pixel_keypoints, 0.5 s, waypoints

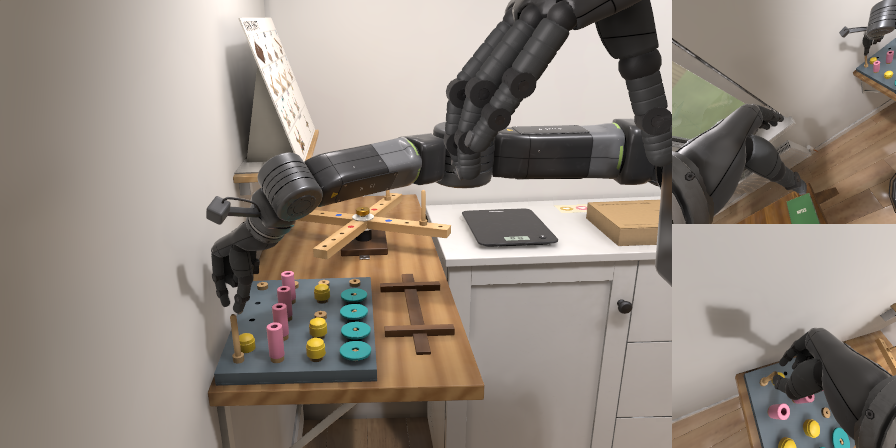R -159 119 868, -7 97 23, -70 -21 68, 7, tips 15 31 124, 16 63 125, 7 44 74, -10 40 66, -22 39 60. L 140 -46 350, 5 94 34, 100 -2 -10, 96, tips 15 12 123, 21 -106 124, 4 -106 125, -13 -107 122, -28 -104 102. Base. Camera 526, -5 -94 -34

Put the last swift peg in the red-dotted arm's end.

R400528509402643511394636507t500500500i500499500m500500499r500500499l500500499 L741104500 B500500500
